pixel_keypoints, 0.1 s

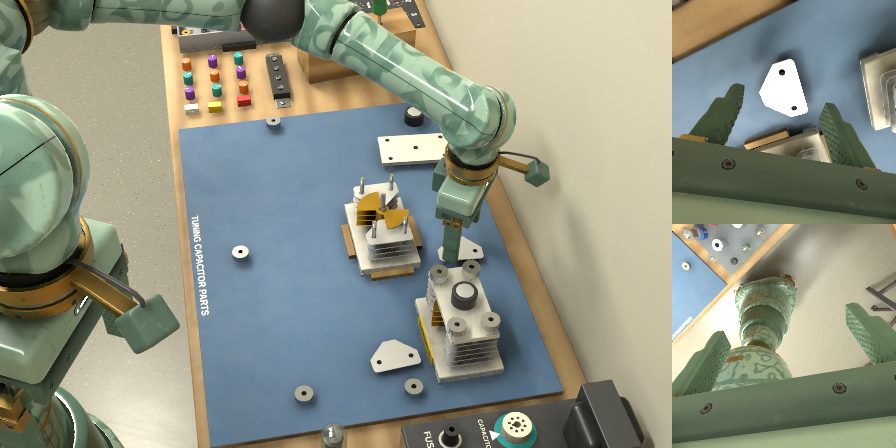R -178 115 654, 0 68 73, -30 70 -65, 110. L 173 13 1290, 1 68 73, -44 66 -61, 73. Base. Camera 1864, 0 -68 -73

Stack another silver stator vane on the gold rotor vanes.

L633421499600538506648493492 B500500500
